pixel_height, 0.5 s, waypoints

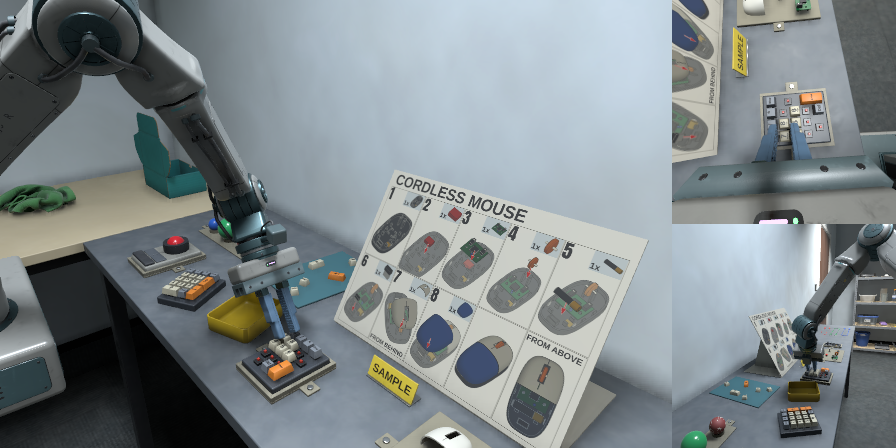R -85 449 655, 33 86 -39, -77 -1 -64, 18. Camera 505, 0 38 93, 100 1 0

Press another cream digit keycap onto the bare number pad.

R284326058500500499482
